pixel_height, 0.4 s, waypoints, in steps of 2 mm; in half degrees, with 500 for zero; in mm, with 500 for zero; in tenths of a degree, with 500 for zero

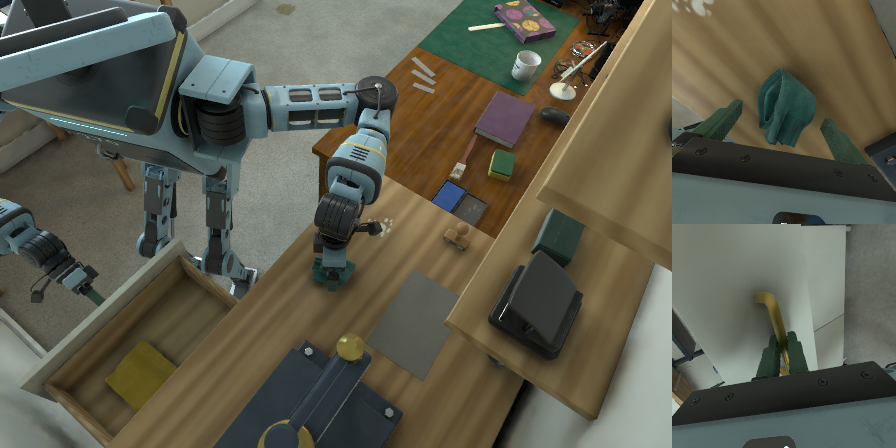R -524 1086 415, 66 58 -48, -47 82 34, 12. L 34 920 470, 0 100 2, -2 2 -100, 110. Base. Camera 1827, 4 85 53, 100 -4 0

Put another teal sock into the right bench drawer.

R108308370501500500490 L332268438500500500500 B500500500
